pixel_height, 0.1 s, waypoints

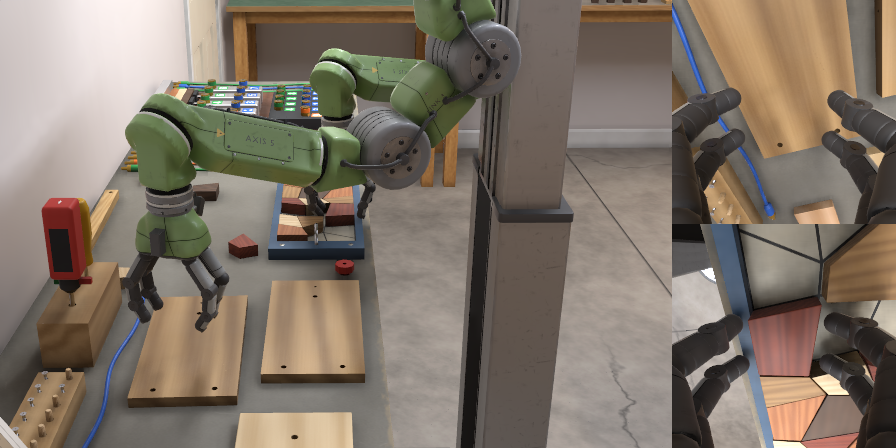R 8 642 1558, 3 100 0, -100 3 6, 61, tips 19 -38 147, 18 38 146, -18 38 146, -18 -38 146. L -213 589 1067, 0 100 0, 96 0 -28, 65, tips 19 40 146, 18 -41 147, -18 -41 147, -18 41 147. Base. Camera 679, 0 40 92, 100 0 0

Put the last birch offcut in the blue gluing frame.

R340197057500500502501t500500500i500500500m500500500r500500500 L177310089500501500501t500500500m500500500r500500500 B500501500
